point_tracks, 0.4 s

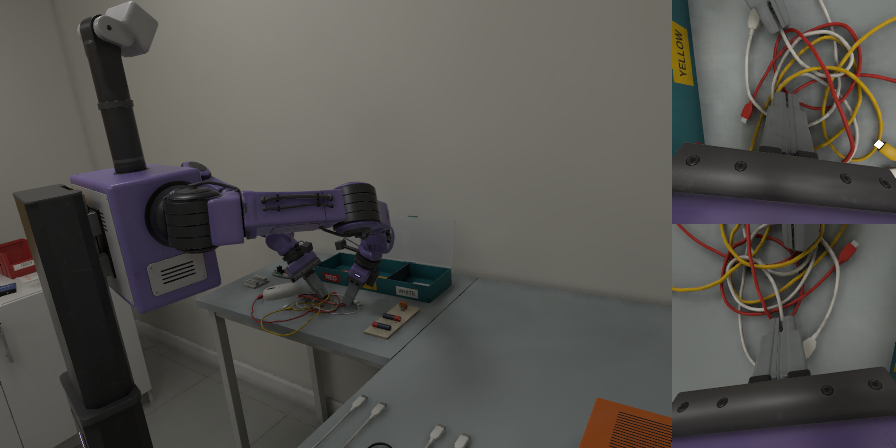R 34 211 1298, -36 84 41, 35 -29 89, 2. L -40 202 1358, 60 80 -5, -74 53 -41, 1. Base. Camera 573, -12 -96 -26
0: (363.8, 264.0, 1.248)
1: (345.9, 300.1, 1.288)
2: (348.5, 296.7, 1.307)
10: (297.0, 258.9, 1.364)
11: (318.6, 294.0, 1.354)
12: (323.9, 289.8, 1.362)
base: (0.000, 0.000, 0.000)

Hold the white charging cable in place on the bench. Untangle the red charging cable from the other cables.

0: (363.8, 264.0, 1.248)
1: (346.0, 299.9, 1.289)
2: (348.4, 296.8, 1.307)
10: (296.6, 252.2, 1.374)
11: (318.1, 286.9, 1.364)
12: (323.2, 283.0, 1.373)
